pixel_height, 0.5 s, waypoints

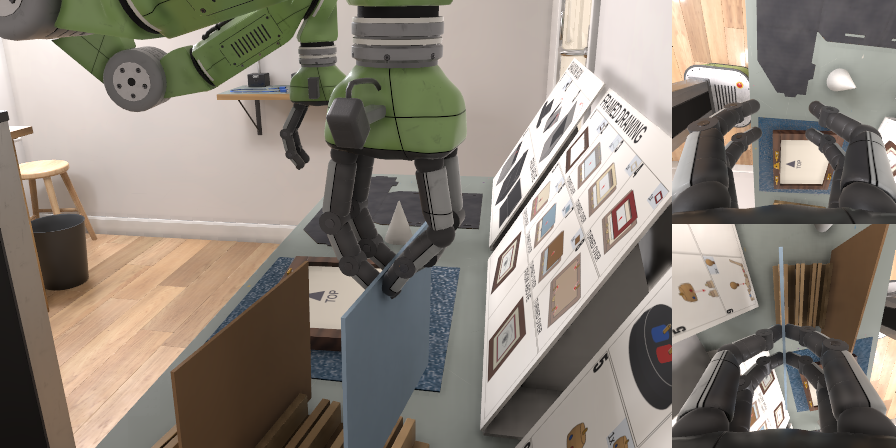R 34 186 431, -3 100 1, -91 -3 41, 0, tips 19 -6 145, 18 6 146, -18 6 145, -18 -6 145. L -31 236 1015, 0 100 0, 98 0 -18, 54, tips 18 35 146, 18 -35 147, -18 -35 146, -18 35 146. Base. Camera 383, -1 33 94, 100 4 0

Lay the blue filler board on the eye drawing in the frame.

R439205203500500499500t500529480i500459468m500460469r500541468 L323157147500500500499t501500500i500500500m500500500r500500500 B500500500
